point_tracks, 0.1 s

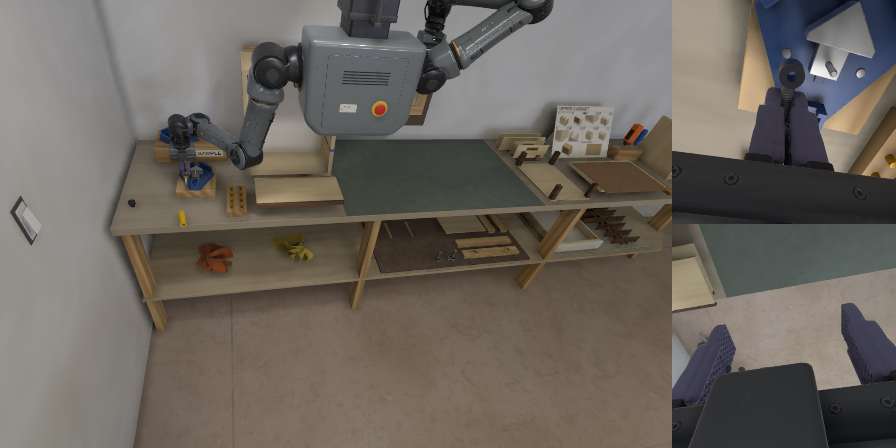R 333 -597 1400, -12 73 67, 97 -6 24, 94. L -625 -219 1530, -13 73 67, 95 -9 29, 8. Base. Camera 1043, 12 -73 -67
0: (431.7, 32.3, 1.320)
1: (408.6, 65.8, 1.387)
2: (435.8, 67.0, 1.414)
10: (180.7, 145.2, 1.450)
11: (188.5, 170.2, 1.534)
12: (181.2, 170.6, 1.526)
base: (0.000, 0.000, 0.000)

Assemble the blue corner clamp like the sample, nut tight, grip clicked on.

0: (431.7, 32.2, 1.320)
1: (408.6, 65.6, 1.387)
2: (435.8, 66.8, 1.414)
10: (187.5, 144.8, 1.459)
11: (194.1, 169.9, 1.541)
12: (189.0, 170.0, 1.536)
